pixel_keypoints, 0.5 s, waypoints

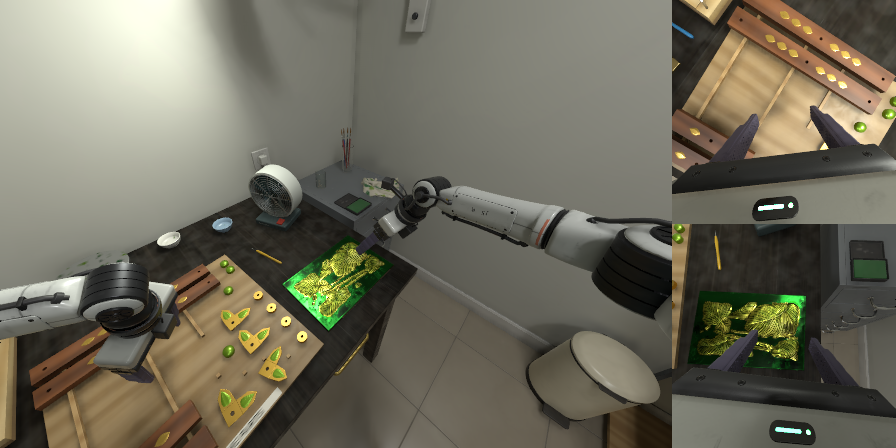R 111 56 681, -35 48 81, 75 -38 55, 96. L -371 262 474, -31 67 68, 0 -71 70, 96. Base. Camera 594, 0 -76 -65

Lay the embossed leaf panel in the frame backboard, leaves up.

R551497567516527571543512555 L397605631410595613380664645 B500500500
